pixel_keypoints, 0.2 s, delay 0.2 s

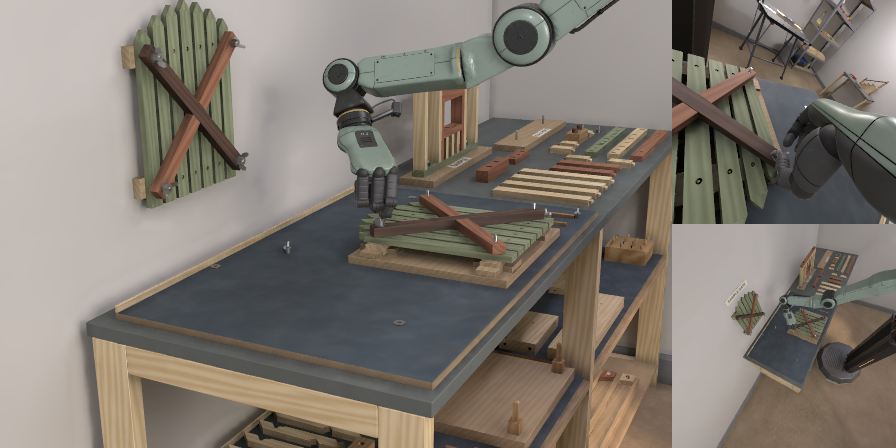R 76 -14 1695, 2 96 29, 29 27 -92, 5, tips 22 39 129, 24 74 130, 8 52 89, -13 48 79. Base. Camera 580, -2 -96 -29

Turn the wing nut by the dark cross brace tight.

R540404503539497501543502504t500500500i500500500m500500500r500500500 B500500500
